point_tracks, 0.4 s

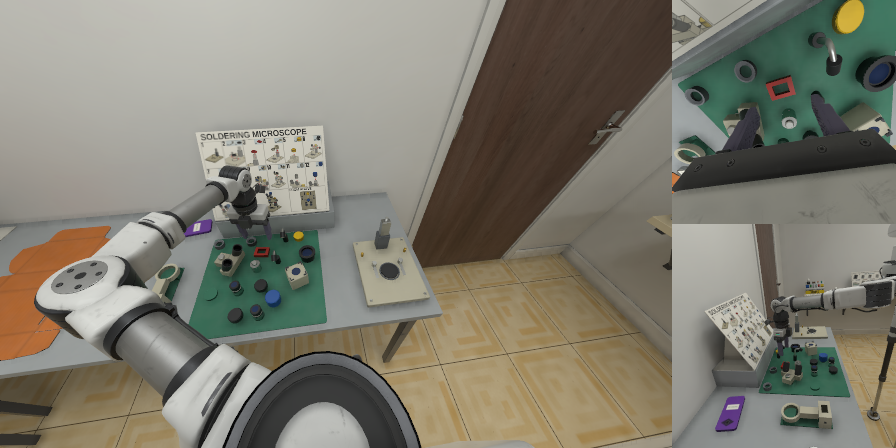R -265 37 755, 1 70 71, 100 4 -5, 72. Base. Camera 671, 0 -70 -72
0: (245.9, 207.3, 0.669)
1: (242.9, 233.4, 0.757)
2: (269.7, 234.6, 0.753)
base: (0.000, 0.000, 0.000)

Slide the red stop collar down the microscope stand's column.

0: (248.1, 218.9, 0.705)
1: (244.6, 242.9, 0.791)
2: (270.6, 243.1, 0.791)
